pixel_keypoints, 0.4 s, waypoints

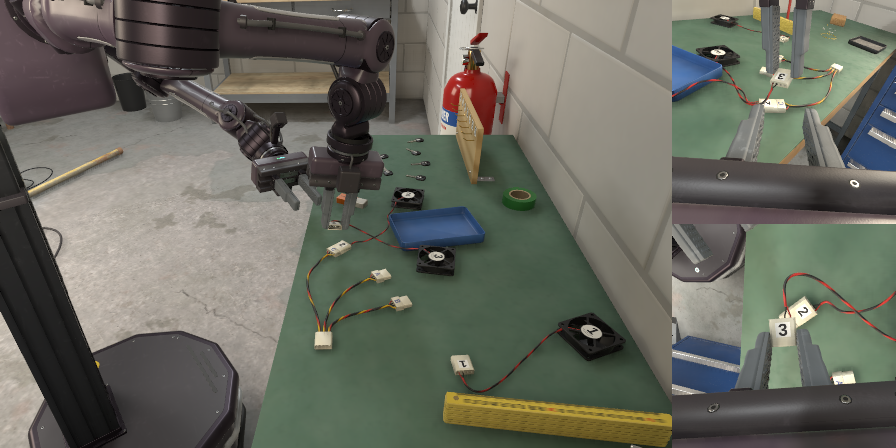R -1 -6 818, -15 83 53, 98 4 20, 22. L -55 -43 894, 51 60 -62, -85 23 -48, 35. Camera 491, -3 -85 -52

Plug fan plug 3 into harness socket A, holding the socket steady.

R497388515484485519494482520 L446424480462482477489473477
